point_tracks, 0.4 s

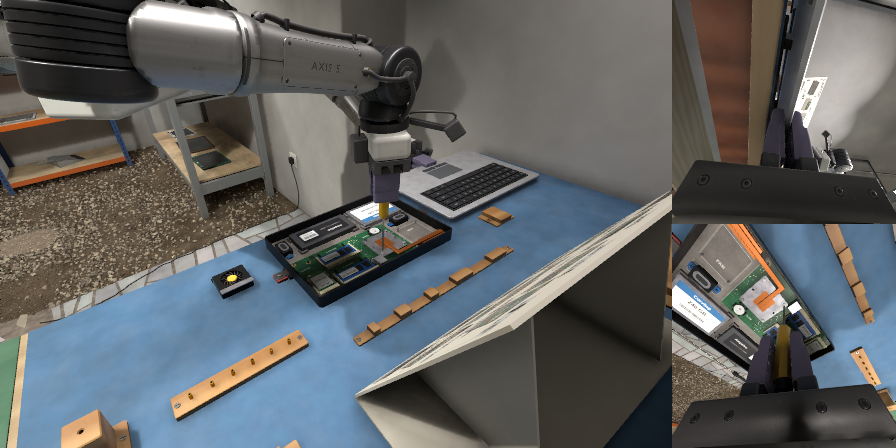R 76 -53 566, 7 84 54, 13 53 -84, 16. L 244 -154 942, 55 42 -72, -6 -84 -54, 5. Base. Camera 406, -7 -84 -54
0: (383.4, 113.8, 0.501)
1: (380.2, 184.8, 0.581)
2: (385.7, 195.0, 0.550)
10: (396.5, 152.1, 1.029)
11: (427.6, 160.3, 0.936)
12: (426.9, 169.0, 0.949)
base: (0.000, 0.000, 0.000)

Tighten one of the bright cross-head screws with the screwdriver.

0: (382.6, 113.1, 0.502)
1: (376.3, 188.0, 0.571)
2: (388.2, 189.9, 0.563)
10: (396.6, 152.2, 1.029)
11: (427.5, 161.1, 0.937)
12: (427.0, 168.1, 0.948)
